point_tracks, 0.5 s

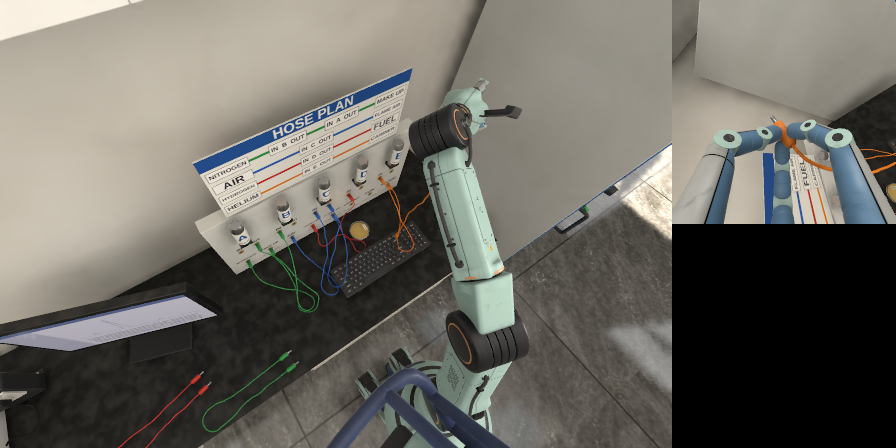R 300 -266 666, 53 -48 70, -27 68 68, 9, tips 0 -11 143, 13 5 143, -12 5 143. Base. Camera 1216, 1 -46 -89
0: (458.1, 114.6, 0.583)
1: (475.8, 95.3, 0.656)
2: (468.0, 108.1, 0.676)
3: (0.000, -0.011, 0.143)
4: (0.013, 0.005, 0.143)
5: (-0.012, 0.005, 0.143)
base: (0.000, 0.000, 0.000)

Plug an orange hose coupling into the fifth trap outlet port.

0: (458.2, 114.6, 0.583)
1: (474.5, 97.4, 0.659)
2: (469.3, 106.1, 0.673)
3: (0.000, -0.011, 0.144)
4: (-0.002, 0.004, 0.136)
5: (0.002, 0.003, 0.136)
